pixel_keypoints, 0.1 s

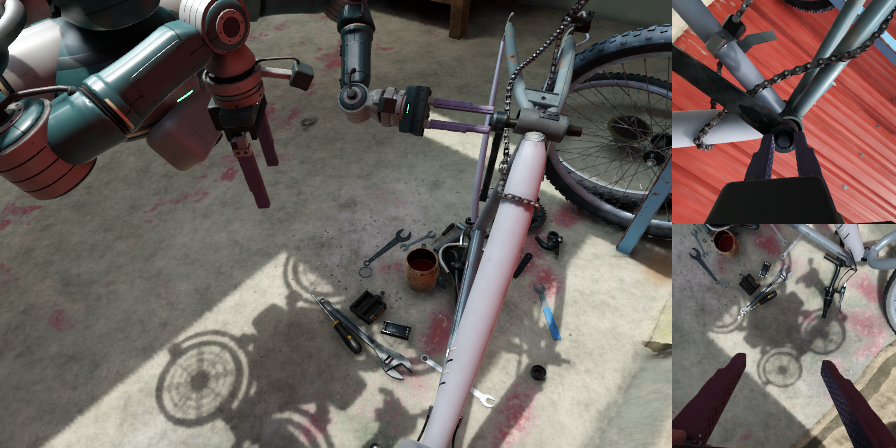R -101 -67 625, 13 66 74, -4 75 -67, 80. L 250 -175 714, 93 20 -29, 17 -98 -15, 21. Camera 1095, -12 -67 -73

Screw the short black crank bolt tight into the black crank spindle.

R408325500 L576331500648329514644359486
